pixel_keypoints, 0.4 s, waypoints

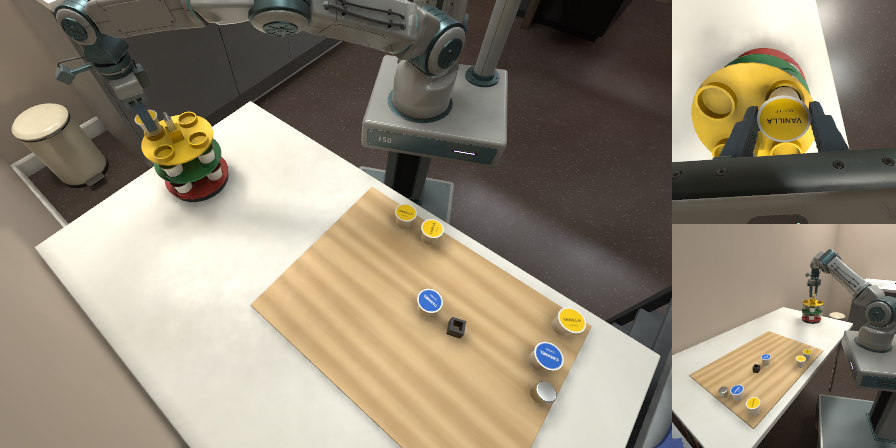R -430 -239 820, 4 54 84, -56 -69 47, 49. Base. Camera 743, -3 -54 -84

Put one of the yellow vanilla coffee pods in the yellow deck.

R285277511317357512309336508 B500500500
